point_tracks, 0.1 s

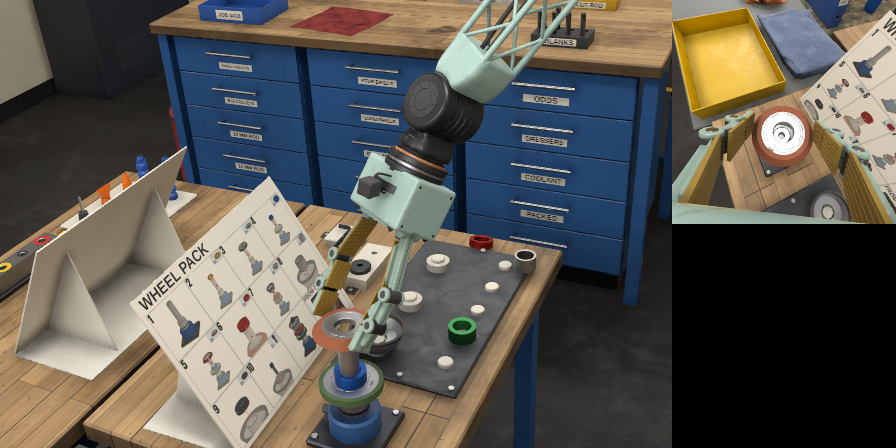R 11 141 1279, -41 89 18, -52 -39 76, 97. Camera 977, -9 -86 -50
0: (377.0, 246.2, 1.257)
1: (364.3, 338.5, 1.235)
2: (322.3, 300.4, 1.323)

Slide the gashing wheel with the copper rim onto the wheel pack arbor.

0: (377.9, 252.7, 1.264)
1: (363.8, 342.8, 1.244)
2: (325.0, 308.4, 1.325)
